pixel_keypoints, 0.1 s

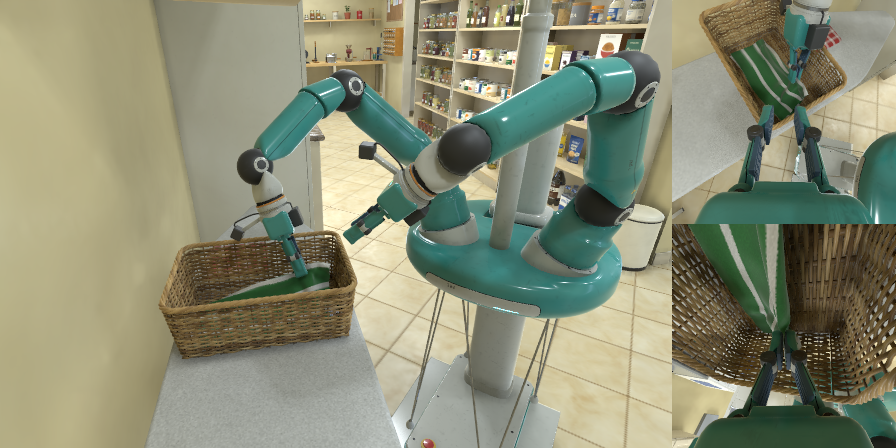R -77 96 853, 37 90 22, -1 -24 97, 2. L 38 10 710, -62 50 60, 40 -45 80, 27. Camera 1426, -3 -90 -43

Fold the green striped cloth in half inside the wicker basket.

R444490515465569513466563519 L591437443546492453535509451
